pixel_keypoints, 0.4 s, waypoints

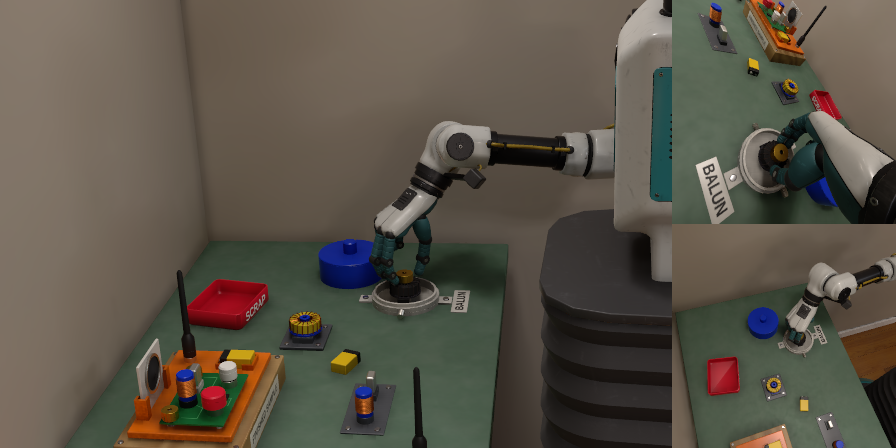R 114 78 1846, 7 92 38, -89 23 -39, 35, tips 15 22 124, 24 71 125, 6 71 125, -10 41 62, -21 40 56. Base. Camera 827, -6 -92 -38

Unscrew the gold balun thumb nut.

R564469499584572488552568510t499500500i500500500m500500500r500499504l500500504 B500500500
